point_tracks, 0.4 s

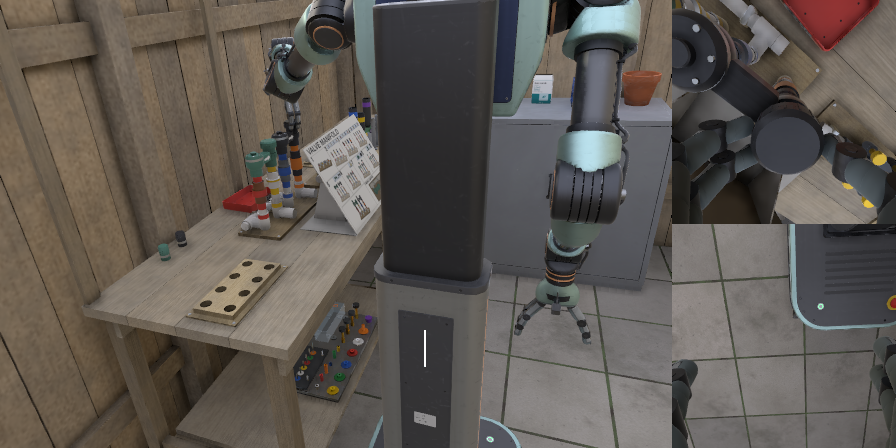R 509 256 1140, 8 90 44, -93 -10 37, 126, tips 0 -75 146, 12 74 147, -12 74 147. L -146 -340 1621, 8 90 44, -28 -40 87, 44, tips 0 34 145, 12 -30 146, -12 -25 146. Base. Camera 1451, -8 -90 -43
0: (556.9, 289.0, 1.087)
1: (585.2, 337.2, 1.113)
2: (517.8, 326.1, 1.166)
3: (0.000, -0.075, 0.146)
4: (0.012, 0.074, 0.147)
5: (-0.012, 0.074, 0.147)
10: (287.1, 85.5, 1.569)
11: (289.7, 119.9, 1.649)
12: (293.5, 124.0, 1.593)
13: (0.000, 0.034, 0.145)
14: (0.012, -0.030, 0.146)
15: (-0.012, -0.025, 0.146)
base: (0.000, 0.000, 0.000)

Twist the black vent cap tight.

0: (556.7, 289.0, 1.087)
1: (585.0, 337.2, 1.113)
2: (517.6, 326.1, 1.166)
10: (286.6, 85.8, 1.568)
11: (288.7, 119.8, 1.654)
12: (293.4, 124.8, 1.587)
13: (0.000, 0.039, 0.145)
14: (0.012, -0.035, 0.146)
15: (-0.012, -0.037, 0.146)
